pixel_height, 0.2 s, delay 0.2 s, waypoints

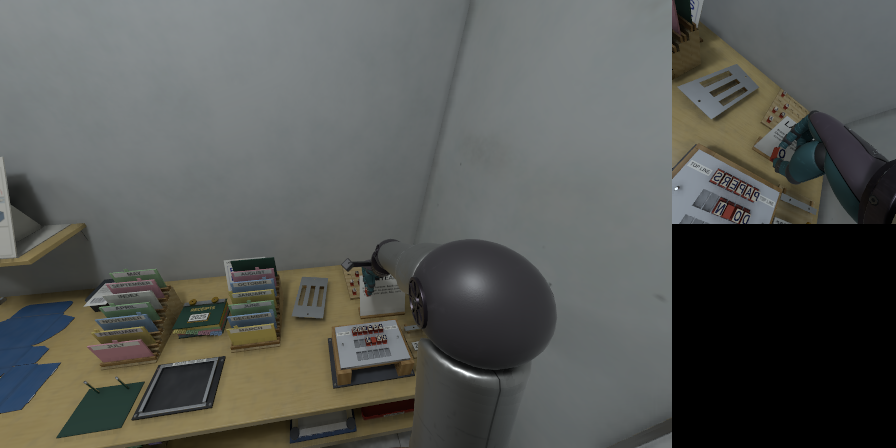R 105 568 501, 2 99 -10, -14 10 98, 5, tips 15 32 124, 16 60 125, 6 45 64, -10 43 57, -22 42 52. Base. Camera 785, 0 54 84, 100 0 0

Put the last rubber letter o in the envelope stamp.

R363327156500499500495t501511497i502488496m500500500r500501498l500500500 B499500500
